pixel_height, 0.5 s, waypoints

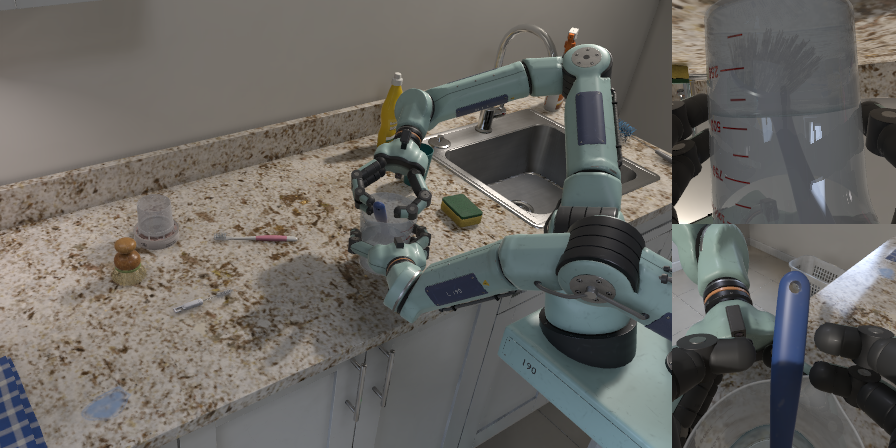R 150 722 1083, -28 40 -87, -95 -2 30, 38, tips 0 -31 158, 15 30 160, -15 30 160. L 171 820 1139, -7 26 96, -100 0 -7, 104, tips 0 65 177, 15 -61 178, -15 -62 178. Camera 897, 4 57 82, 100 -8 0

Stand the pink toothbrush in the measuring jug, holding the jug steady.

R386194198511482509501t500500501i500499500 L385235077500500500485t500485500i500512500m500511500
